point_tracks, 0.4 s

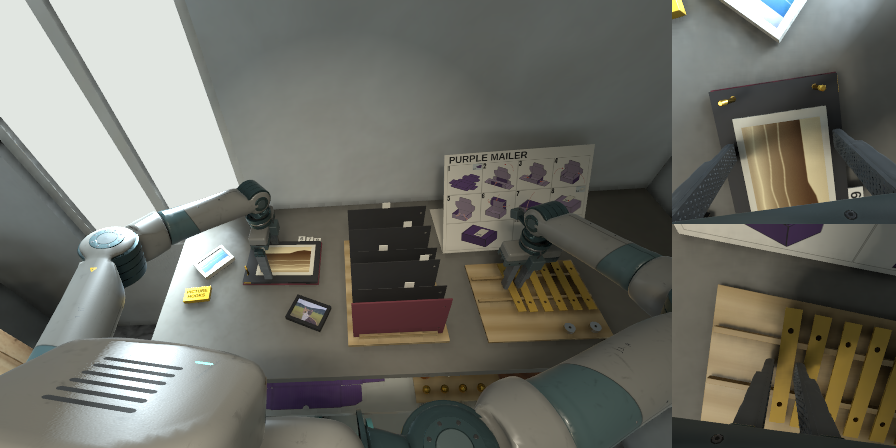R 485 162 989, 7 67 74, 100 -10 0, 26. L -199 104 1112, 5 67 74, 4 -74 67, 123. Base. Camera 907, -6 -67 -74
0: (525.4, 255.7, 0.900)
1: (503.0, 282.7, 0.989)
2: (519.5, 281.2, 0.989)
10: (263.0, 231.2, 1.023)
11: (274.3, 238.6, 1.160)
12: (267.1, 275.9, 1.064)
base: (0.000, 0.000, 0.000)

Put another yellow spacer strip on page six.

0: (524.8, 257.4, 0.905)
1: (502.5, 284.1, 0.994)
2: (519.0, 282.5, 0.993)
10: (262.9, 231.2, 1.023)
11: (274.3, 238.6, 1.160)
12: (267.1, 275.9, 1.064)
